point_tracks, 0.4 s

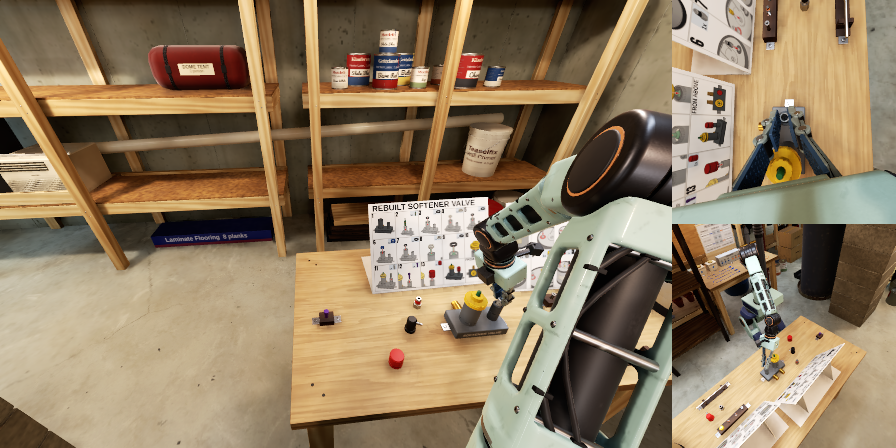R 457 197 732, 43 65 62, 34 52 -78, 15. Base. Camera 696, 0 -83 -56
0: (499.2, 271.2, 0.657)
1: (496.0, 290.2, 0.745)
2: (506.5, 299.4, 0.718)
base: (0.000, 0.000, 0.000)

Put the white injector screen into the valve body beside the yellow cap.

0: (497.9, 273.6, 0.662)
1: (497.0, 294.0, 0.745)
2: (503.0, 299.4, 0.729)
